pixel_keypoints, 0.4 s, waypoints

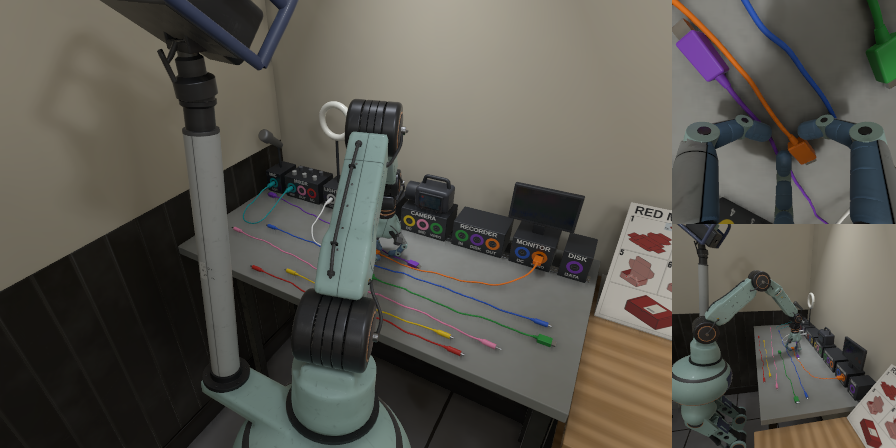R 140 93 1291, 2 82 57, -98 -8 16, 32, tips 0 -23 131, 22 13 133, -21 12 132. Base. Camera 786, -4 -84 -54

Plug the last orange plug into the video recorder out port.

R547499502552548503538547501t500498504i496497500m504498500 B500500500
